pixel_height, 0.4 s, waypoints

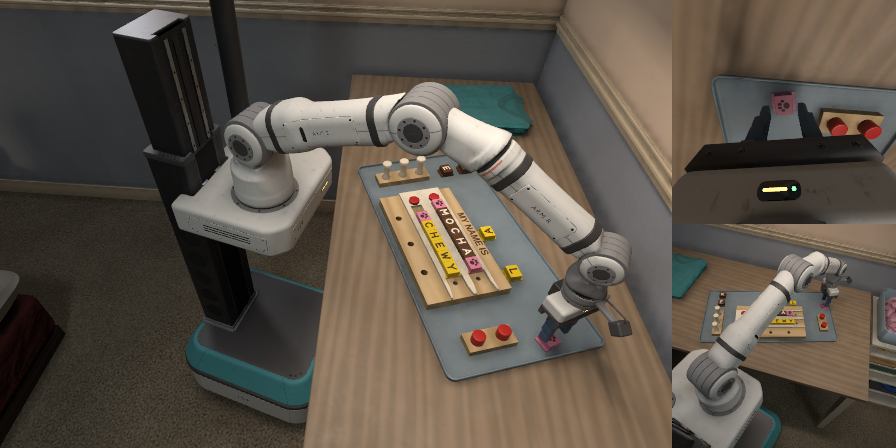R 441 776 466, 0 100 0, -92 0 -39, 39. Base. Camera 826, 0 71 70, 100 -1 0

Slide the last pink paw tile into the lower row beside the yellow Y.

R551335029500500500480 B500500500
